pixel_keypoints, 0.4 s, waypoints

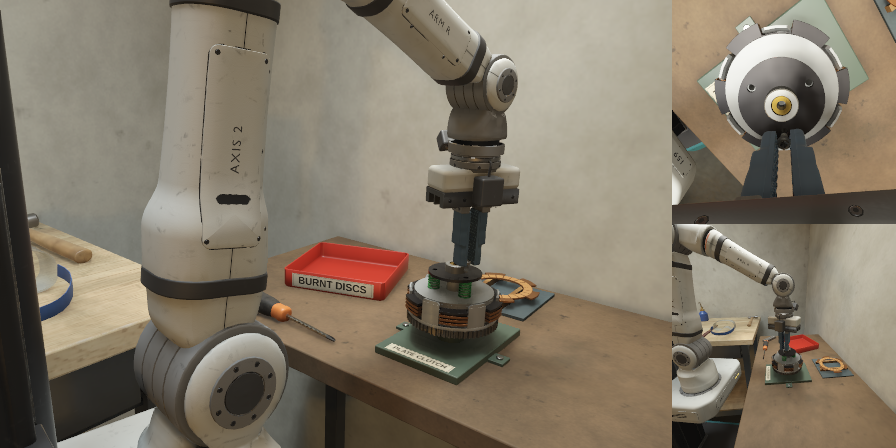R 176 42 767, -2 96 27, 94 -7 32, 10. Camera 384, 2 -96 -26

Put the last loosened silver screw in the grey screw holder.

R599379548587507549600506544
